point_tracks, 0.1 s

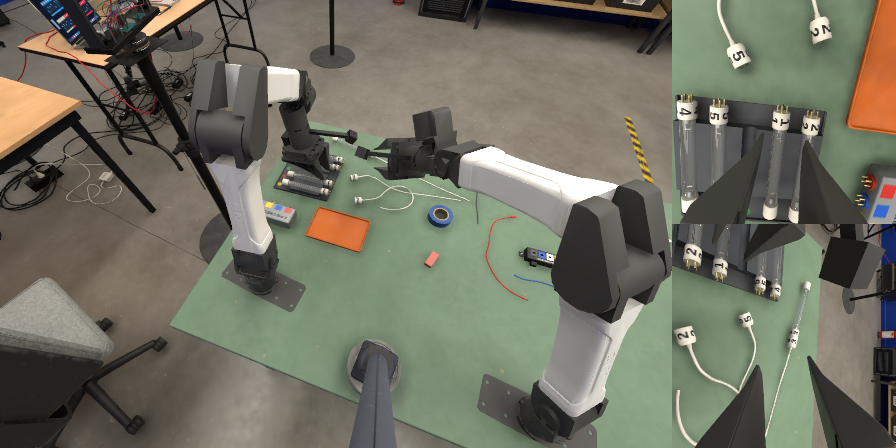R 103 -162 707, -28 -24 93, -3 -97 -26, 42. L -31 -142 777, 15 59 79, -38 78 -50, 36. Camera 1433, 0 -55 -83
0: (400.7, 159.1, 0.595)
1: (376.6, 170.4, 0.715)
2: (376.8, 144.8, 0.699)
10: (314.3, 134.2, 0.682)
11: (319.4, 178.1, 0.763)
12: (327.6, 164.1, 0.791)

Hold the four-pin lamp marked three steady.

0: (401.1, 158.3, 0.592)
1: (377.7, 166.4, 0.712)
2: (378.5, 140.7, 0.692)
10: (320.4, 127.5, 0.693)
11: (320.7, 169.9, 0.780)
12: (329.6, 156.5, 0.806)
